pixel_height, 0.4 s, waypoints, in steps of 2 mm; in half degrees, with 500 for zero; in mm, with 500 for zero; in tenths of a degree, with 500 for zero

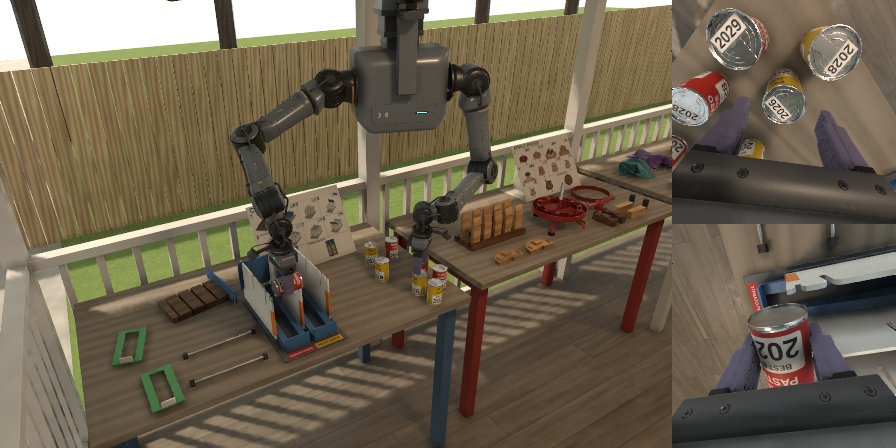R -189 848 1290, 0 100 0, -50 0 87, 53. L 272 952 1557, -1 100 0, -41 0 -91, 74. Base. Camera 1872, -2 44 90, 100 4 0

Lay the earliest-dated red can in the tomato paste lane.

R287314457500500500488 L419273440500500500500 B500500500
